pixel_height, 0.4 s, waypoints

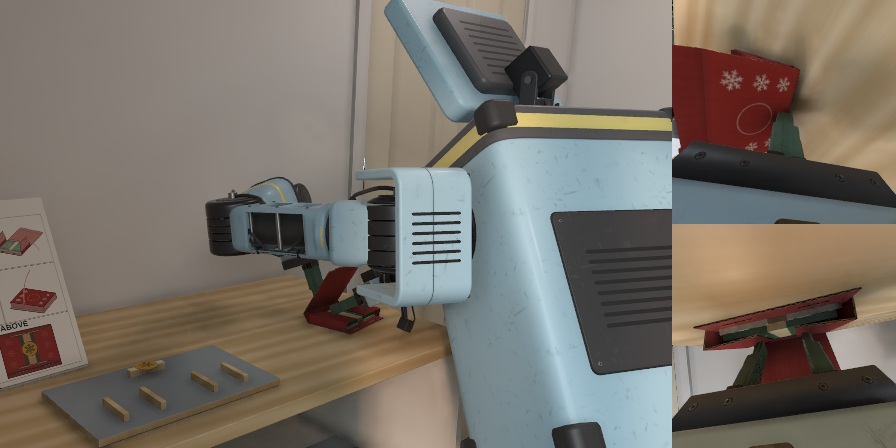R 34 419 1323, -71 51 48, -56 0 -83, 50. L -19 410 1356, 33 92 -21, -77 39 50, 0. Base. Camera 450, 1 18 98, 100 -4 0

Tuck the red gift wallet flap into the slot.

R344310019499500497501 L321297036499500499501 B500500500
